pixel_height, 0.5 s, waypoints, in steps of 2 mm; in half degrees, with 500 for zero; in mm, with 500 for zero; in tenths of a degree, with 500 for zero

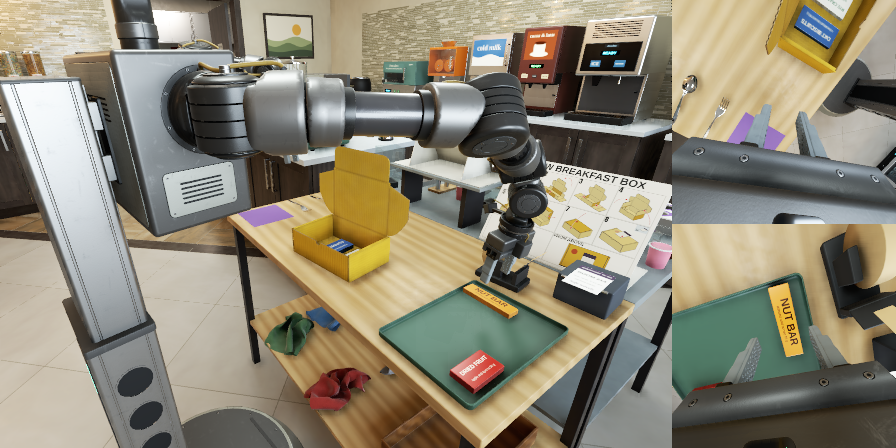R 375 473 757, -9 98 15, 85 0 52, 66. L -156 305 1232, 17 97 -17, -54 -5 -84, 34. Base. Camera 1349, -1 41 91, 100 2 0

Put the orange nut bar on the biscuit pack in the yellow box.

R492285418500500500496 L291158521 B500500500
